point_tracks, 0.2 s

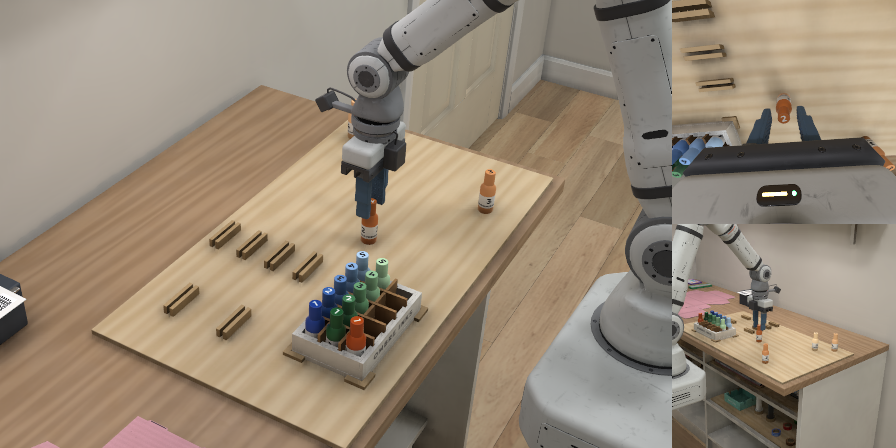R 53 -32 1462, -3 82 58, 51 -48 71, 36. Camera 894, 3 -82 -58
0: (373.9, 132.6, 1.393)
1: (360.8, 210.5, 1.442)
2: (378.8, 193.2, 1.482)

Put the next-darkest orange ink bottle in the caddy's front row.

0: (373.6, 134.0, 1.395)
1: (360.4, 211.8, 1.444)
2: (378.4, 194.6, 1.483)
